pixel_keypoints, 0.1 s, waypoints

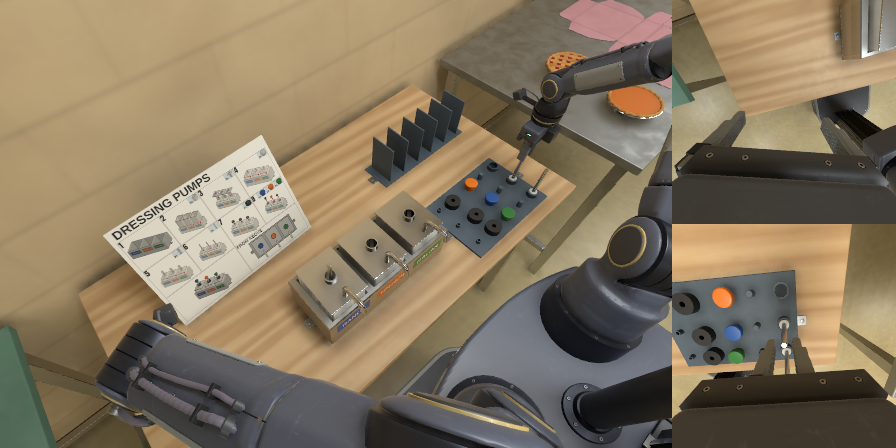R 529 -197 1044, 5 55 83, 76 -56 33, 24. L -178 262 559, 5 55 83, 94 -31 15, 110. Base. Camera 906, -5 -55 -83

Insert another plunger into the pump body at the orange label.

R700357528679411525688400525 L351737500423735501338785499 B500500499
